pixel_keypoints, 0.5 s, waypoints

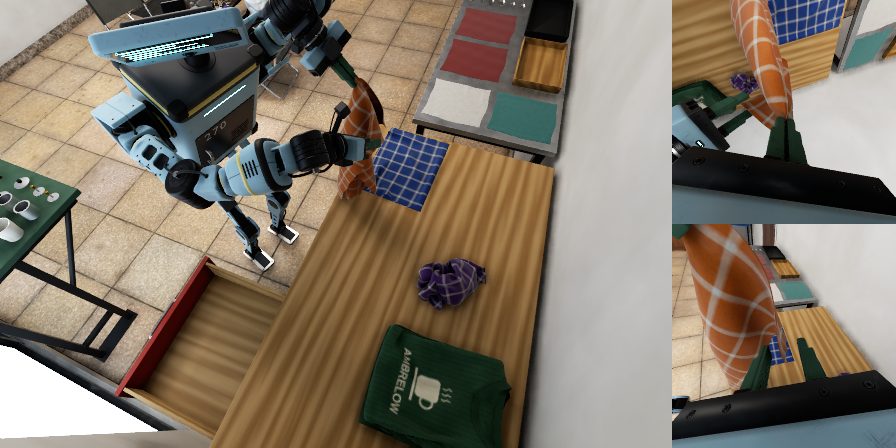R 82 -205 846, 66 -26 71, 75 29 -59, 37. L 41 -342 806, 68 51 53, 63 -78 -5, 2. Base. Camera 1852, -5 -51 -86

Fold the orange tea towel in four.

R506384521527374519545379520 L481226500518282501514289500 B500500500
